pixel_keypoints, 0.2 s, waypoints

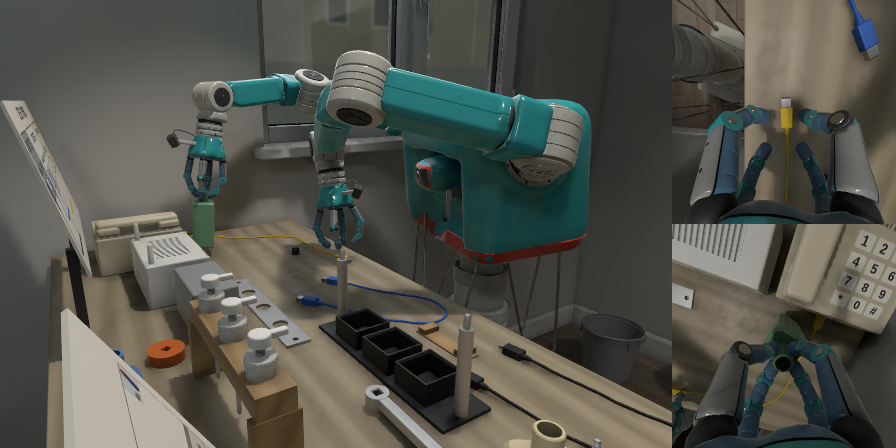R -301 -72 1041, -12 99 11, -9 -12 99, 16, tips 0 -15 123, 14 0 123, 0 14 123, -15 0 123. L 10 39 1018, 14 99 9, -18 12 -98, 46, tips 0 30 123, 29 0 123, 0 -29 123, -29 0 123. Base. Camera 351, -1 -96 -27

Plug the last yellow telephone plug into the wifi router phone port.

R373373501367452507368451493t500509495i484502492m500490495r514502493 L497444500501527497507520503i500500500m500500500r500500500 B500500499
